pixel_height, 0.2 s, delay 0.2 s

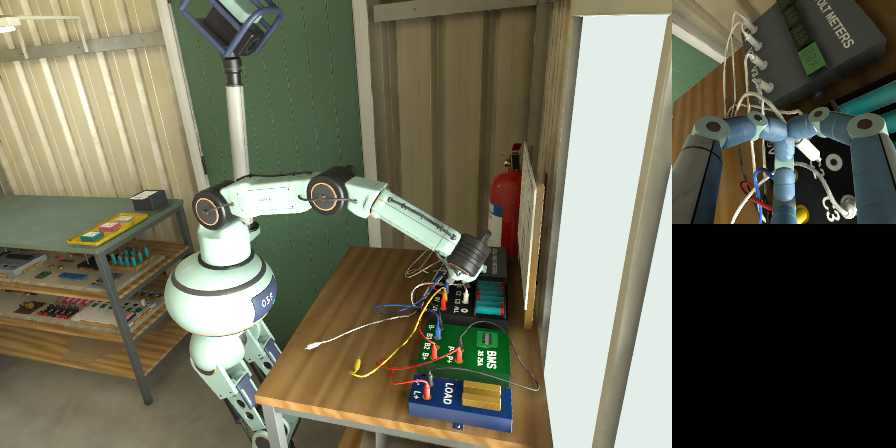R 286 616 1082, 15 58 80, 27 76 -60, 0, tips 0 -5 134, 10 6 133, -6 4 135. Base. Camera 711, -4 39 92, 100 9 0

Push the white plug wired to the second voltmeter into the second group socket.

R461268092500501500500t500507495i493496495m510494492 B500500500
